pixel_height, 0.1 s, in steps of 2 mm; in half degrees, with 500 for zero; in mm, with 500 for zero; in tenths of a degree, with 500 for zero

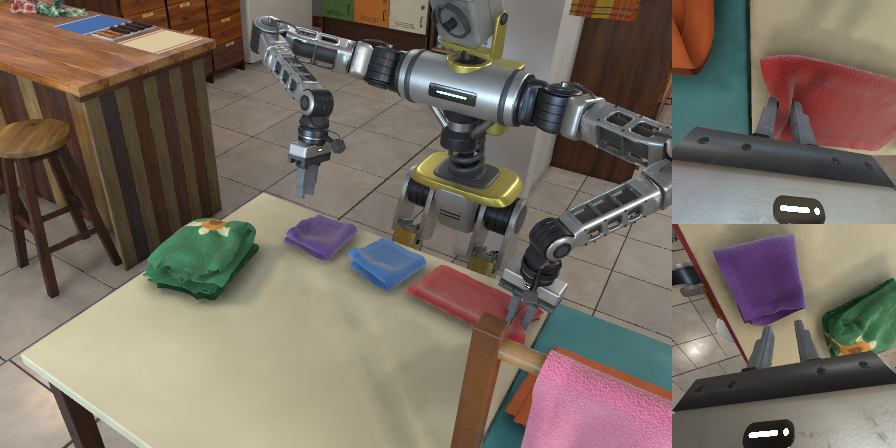R -69 698 1166, -14 97 -22, -52 -26 -82, 30. L 369 803 845, -9 99 6, -77 -11 63, 20. Base. Camera 1659, 0 56 83, 100 -1 0

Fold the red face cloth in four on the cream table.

R304190480 L515319427500500499494 B500500500
